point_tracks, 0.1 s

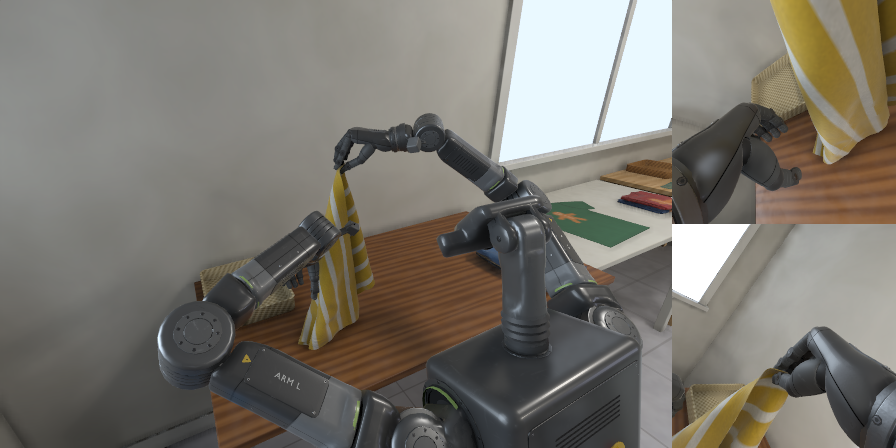R 10 -144 846, -62 65 45, -76 -64 -12, 0, tips 16 37 125, 21 51 126, 4 50 126, -13 47 121, -28 49 109. L -75 159 854, 5 91 42, 58 31 -75, 57, tips 15 -11 124, 21 -83 125, 4 -82 125, -12 -82 122, -28 -85 109. Base. Camera 701, -5 -91 -41
0: (371.4, 127.2, 0.791)
1: (342.2, 167.3, 0.847)
2: (336.1, 162.0, 0.844)
3: (0.016, 0.037, 0.125)
4: (0.021, 0.051, 0.126)
5: (0.004, 0.050, 0.126)
6: (-0.013, 0.047, 0.121)
7: (-0.028, 0.049, 0.109)
10: (300.7, 244.2, 0.803)
11: (313.3, 293.8, 0.825)
12: (297.4, 279.8, 0.882)
13: (0.015, -0.011, 0.124)
14: (0.021, -0.083, 0.125)
15: (0.004, -0.082, 0.125)
16: (-0.012, -0.082, 0.122)
17: (-0.028, -0.085, 0.109)
base: (0.000, 0.000, 0.000)

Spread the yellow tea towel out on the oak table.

3: (0.022, 0.082, 0.098)
4: (0.018, 0.025, 0.112)
5: (0.005, 0.035, 0.118)
10: (300.6, 244.2, 0.803)
11: (313.2, 293.8, 0.825)
12: (297.3, 279.8, 0.882)
15: (0.004, -0.082, 0.126)
17: (-0.027, -0.085, 0.110)
